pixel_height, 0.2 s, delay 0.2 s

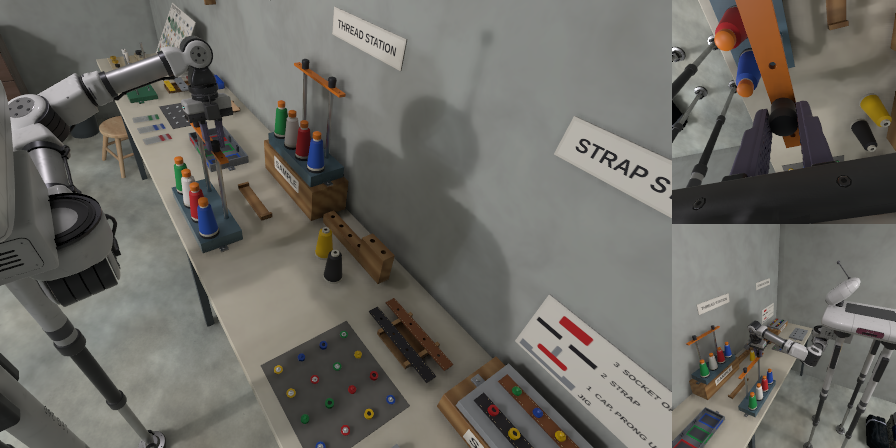R -281 529 881, 9 99 -14, 84 0 54, 23. Base. Camera 830, 5 67 74, 100 -8 0

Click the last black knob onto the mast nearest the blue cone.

R216149282500500500477 B500500500
